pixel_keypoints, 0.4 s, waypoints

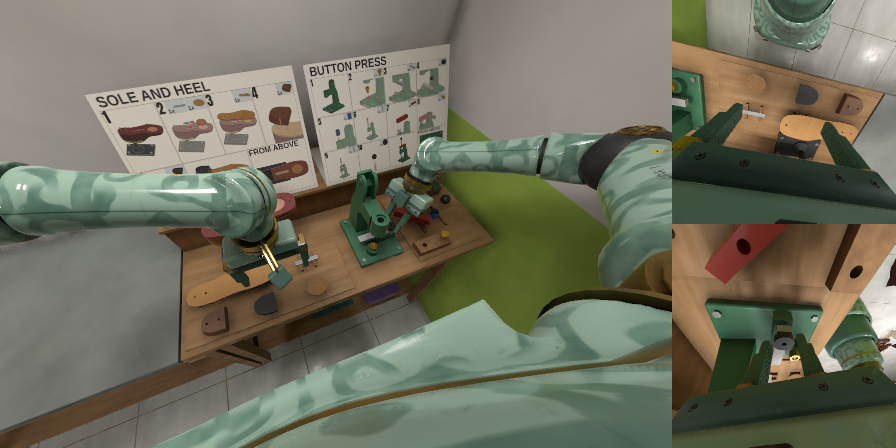R 161 0 648, -31 75 58, 65 61 -44, 35. L -121 92 450, 0 58 81, -94 29 -20, 110. Base. Camera 601, 0 -58 -81

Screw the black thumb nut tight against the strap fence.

R562439516545497484564500514 L423520499 B500500500
